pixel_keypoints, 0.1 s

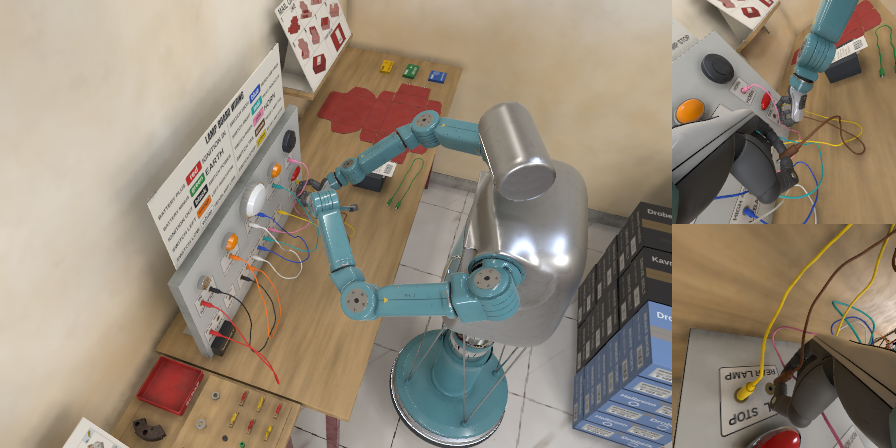R -141 -112 1692, -94 -19 27, -17 98 9, 1, tips 17 35 107, 18 55 109, 6 46 62. L -52 -10 1490, 0 64 77, 34 72 -60, 0, tips 18 -36 105, 19 -56 107, 6 -45 63. Base. Camera 1329, 0 -64 -77

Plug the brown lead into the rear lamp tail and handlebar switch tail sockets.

R489459501458447501457452500t502512494i503488493m500500500 L481454500t502488494i503513491m500500500 B500500500
